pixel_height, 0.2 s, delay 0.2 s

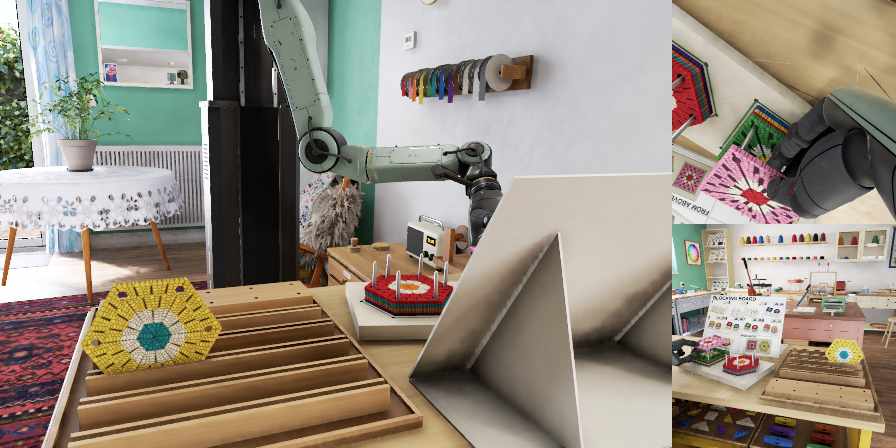R 298 209 814, 7 5 -100, 2 100 5, 1, tips 19 45 148, 31 65 150, 8 66 150, -14 51 67. Camera 304, 0 20 98, 100 -2 0

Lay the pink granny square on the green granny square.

R502250092501500500499t502512496i499494498m500495497r500499501
